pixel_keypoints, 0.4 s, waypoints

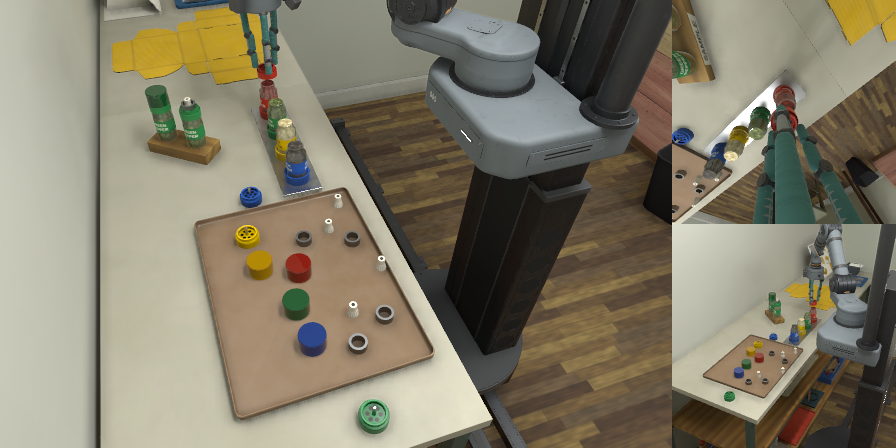R -168 -386 1226, 1 70 71, -31 -67 67, 39. Base. Camera 766, 0 -70 -71

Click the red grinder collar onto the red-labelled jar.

R425195519432273521428259515 B500500500
